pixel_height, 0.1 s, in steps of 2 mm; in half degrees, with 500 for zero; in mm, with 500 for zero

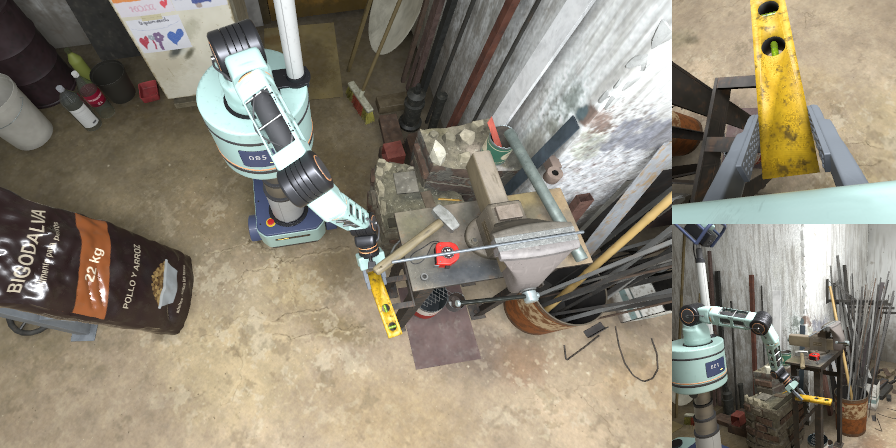R 106 1317 346, 22 69 -69, -95 0 -30, 45. Camera 2013, -2 92 40, 100 3 0

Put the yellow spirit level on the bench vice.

R374284357500500500490
